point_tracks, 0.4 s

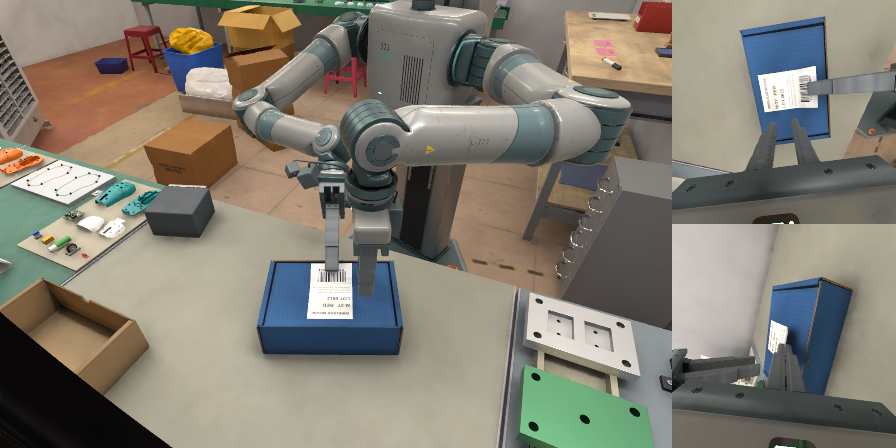R -8 77 693, -1 93 -35, 3 35 93, 0. L 49 93 618, 1 77 64, 2 -64 77, 27. Base. Camera 595, -1 -78 -63
0: (331.8, 205.1, 0.736)
1: (330.7, 263.2, 0.684)
2: (331.1, 266.0, 0.702)
10: (367.6, 223.3, 0.541)
11: (363.9, 269.0, 0.636)
12: (365.2, 290.6, 0.599)
base: (0.000, 0.000, 0.000)

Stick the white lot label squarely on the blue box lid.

0: (331.4, 205.2, 0.736)
1: (330.3, 263.3, 0.684)
2: (330.7, 266.0, 0.703)
10: (326.6, 245.6, 0.568)
11: (329.1, 285.6, 0.664)
12: (328.3, 307.5, 0.627)
